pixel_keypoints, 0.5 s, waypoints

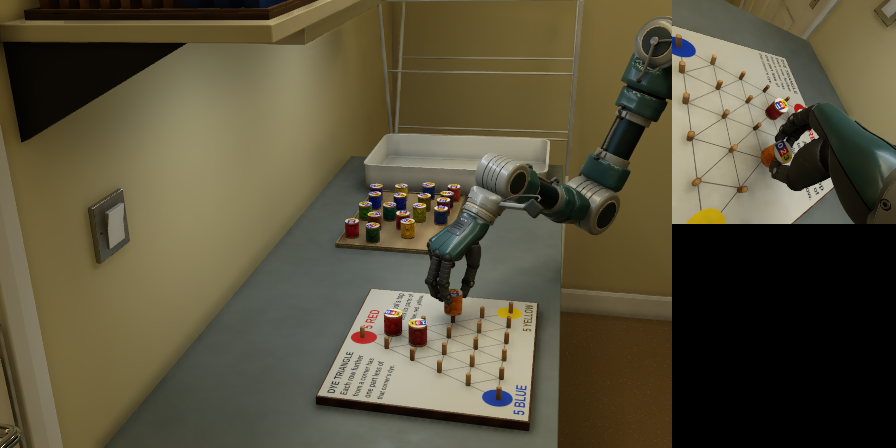R 208 122 1404, -1 94 35, -85 18 -50, 25, tips 15 27 124, 24 67 125, 6 67 125, -10 43 56, -22 42 51. Base. Camera 708, -4 -93 -37

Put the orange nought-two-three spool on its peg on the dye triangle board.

R621524506623615503609620508t501513496i499494499m500494498r500500500l501499501 B500500500
